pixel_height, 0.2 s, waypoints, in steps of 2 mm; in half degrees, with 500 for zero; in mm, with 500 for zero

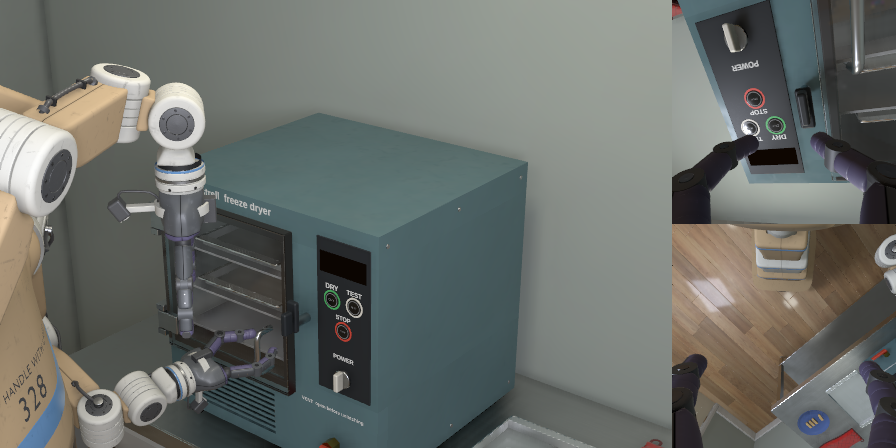R -189 616 1250, 0 100 0, -9 0 100, 126, tips 0 -74 146, 0 74 147. L -139 925 1696, 77 -7 63, -63 -16 76, 44, tips 0 31 146, 0 -30 147. Camera 2062, 0 38 92, 100 1 0

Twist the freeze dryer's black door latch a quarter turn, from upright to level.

R187297723500500500500 L257344566489487496501t500500501i500500500
